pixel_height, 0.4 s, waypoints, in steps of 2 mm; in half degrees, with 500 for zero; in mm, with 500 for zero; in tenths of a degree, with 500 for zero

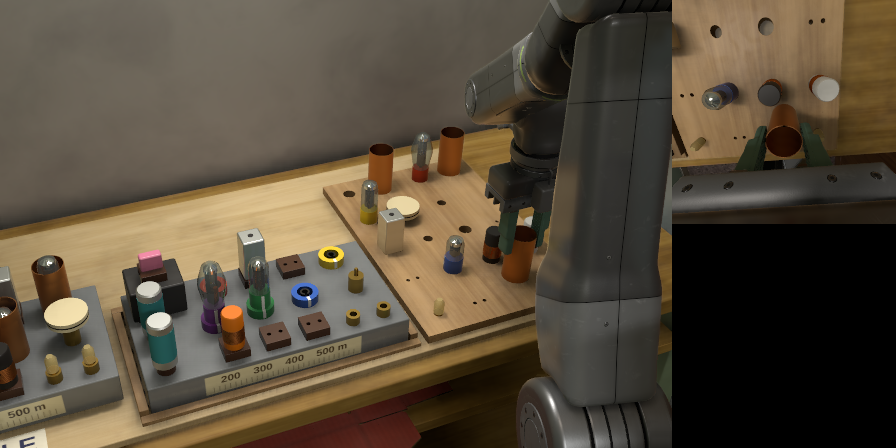R 263 689 912, 0 100 0, 93 0 38, 38. Base. Camera 1575, 1 59 81, 100 -1 0

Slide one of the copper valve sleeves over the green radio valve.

R520236446500500500490
